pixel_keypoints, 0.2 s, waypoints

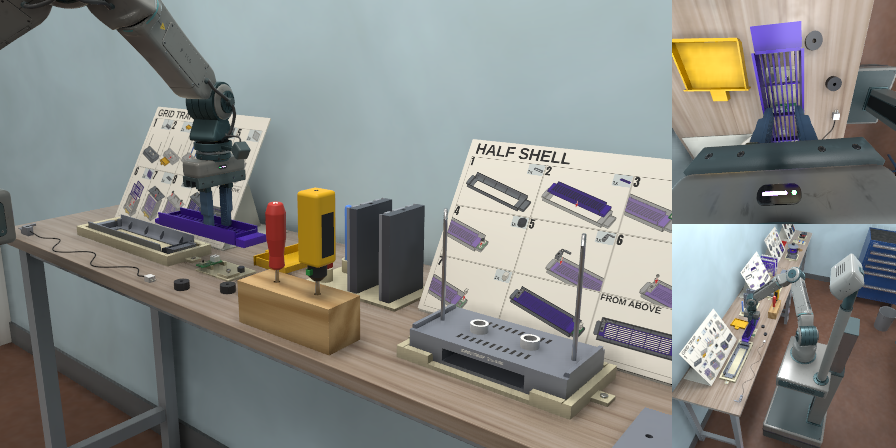R -223 -5 1327, 2 96 26, -66 21 -72, 30. Base. Camera 442, -1 -96 -26

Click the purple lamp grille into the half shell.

R358399533373485533350494531 B500500500
